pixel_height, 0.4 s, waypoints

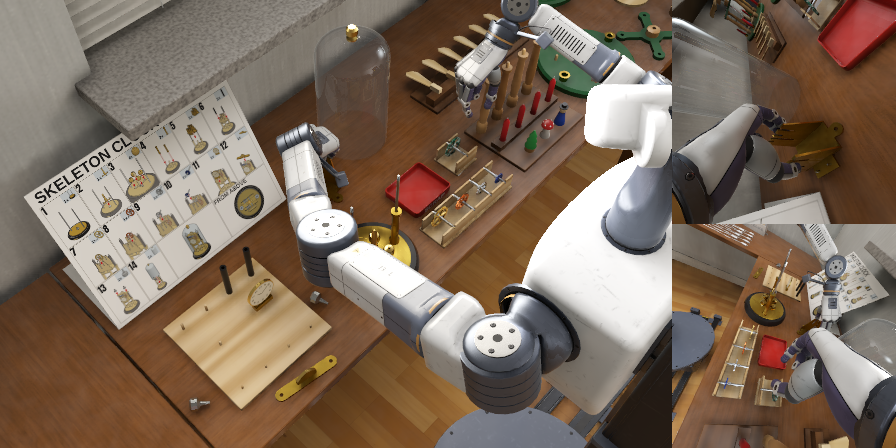R 275 1118 1106, 9 98 -16, -87 0 -49, 18, tips 15 24 124, 15 70 125, 7 43 74, -10 40 66, -21 39 59. L -72 1244 1062, -27 94 19, -60 -1 -80, 52, tips 16 -12 125, 24 -80 126, 7 -80 125, -10 -40 61, -21 -39 55. Base. Camera 1322, -2 81 59, 100 2 0

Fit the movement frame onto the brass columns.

R478107205500500500501t500500500i500499500m500500500r500500500l500500500 L314155109501499500486t501470494i498516498m499516496r500499496l500499497 B500501500
